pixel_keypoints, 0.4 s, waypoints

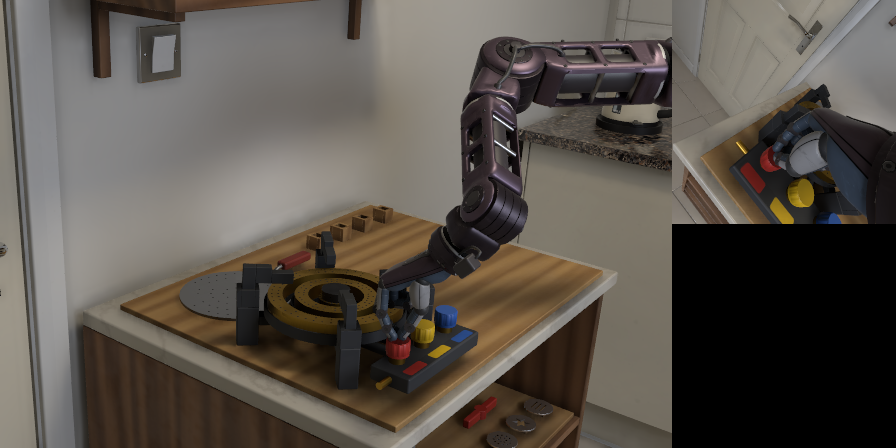R 81 138 1142, -7 95 31, -92 -18 34, 0, tips 13 36 102, 19 46 104, 5 46 103, -8 34 55, -18 33 50. Base. Camera 613, 5 -94 -34

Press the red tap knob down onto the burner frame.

R570542504575676502549667507t499487504i501508503m501507504r500500500l500500500 B500500500
